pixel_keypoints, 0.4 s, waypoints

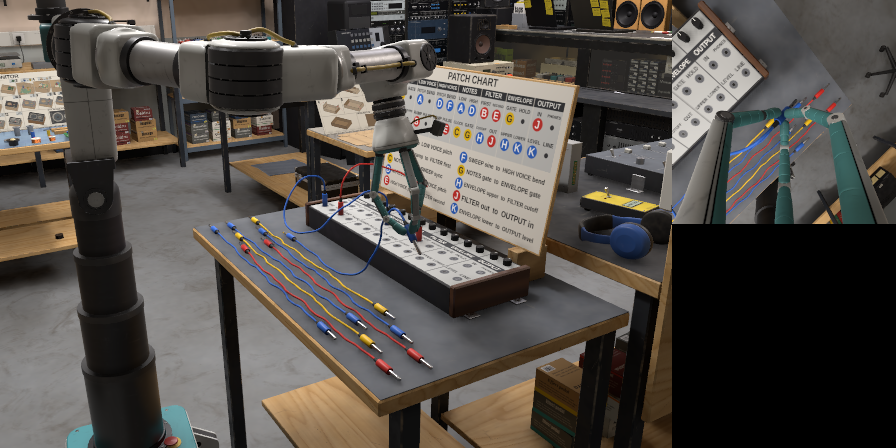R 136 7 1226, 19 97 13, -69 22 -69, 9, tips 0 -12 199, 6 3 198, -11 8 199. Base. Camera 607, -2 -94 -34

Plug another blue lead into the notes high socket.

R552365532560450555553456563t500506498i501500501m505493498 B501500500
